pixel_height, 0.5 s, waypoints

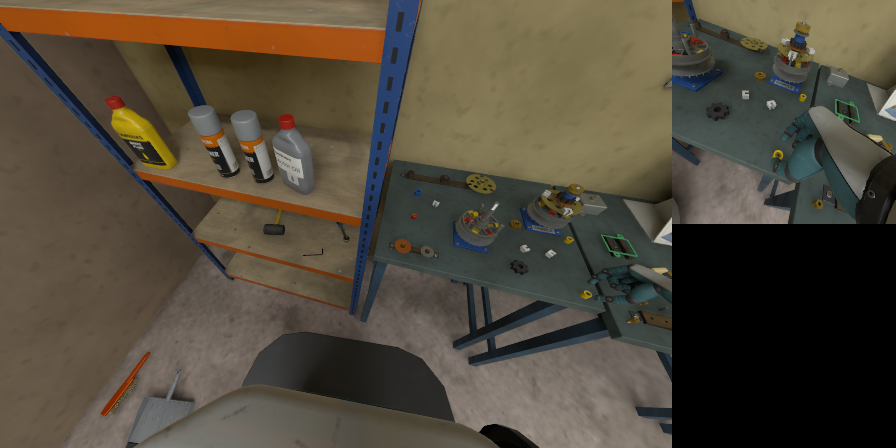R 666 561 218, -37 92 10, 28 0 96, 16, tips 15 25 124, 15 69 125, 6 43 74, -10 40 66, -22 39 59. Base. Head 9 51. Camera 604, -1 79 61, 100 1 0

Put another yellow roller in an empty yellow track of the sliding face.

R589293016t500500500i500500500m500500500r500500500l500500500 B500500500
